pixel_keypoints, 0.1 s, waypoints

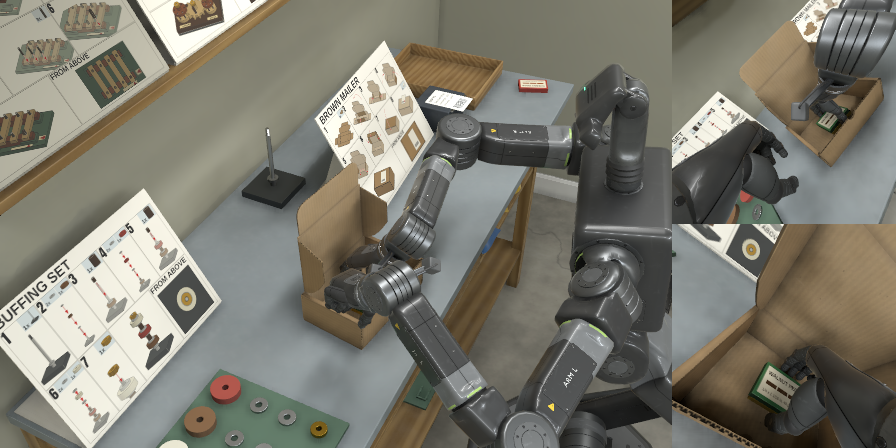R 60 145 1616, 4 77 63, -81 -35 47, 65, tips 15 7 125, 21 87 125, 4 87 126, -13 87 122, -28 89 109. L 34 165 1397, -4 69 72, 56 62 -56, 18, tips 15 -24 125, 15 -70 126, 6 -44 74, -10 -40 66, -22 -39 60. Base. Camera 1177, -4 -77 -64

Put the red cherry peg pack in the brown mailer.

R525535498544610497510585500t500497500i500503500m500503500r500503500l500502500 L521569500523642500512621500t500500500i500500500m500500500r500500500l500500500 B500500500
